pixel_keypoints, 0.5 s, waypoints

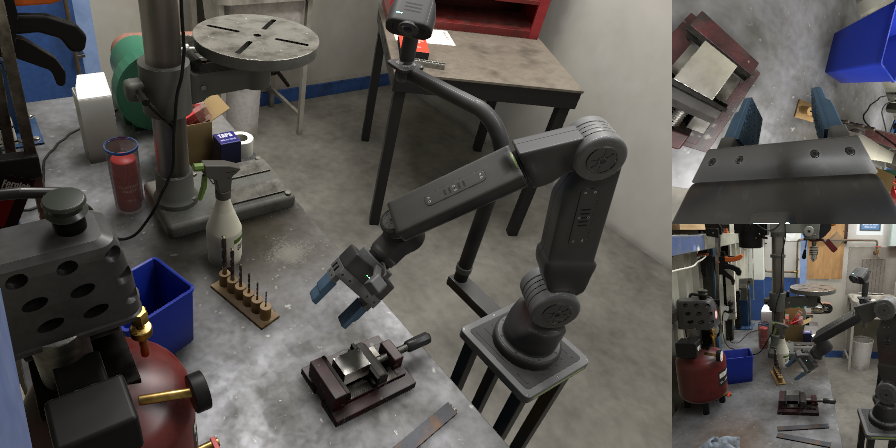R -8 146 952, -70 71 9, -69 -64 -32, 62. Camera 839, 11 -78 -62

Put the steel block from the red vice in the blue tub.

R570583465537684432506630500
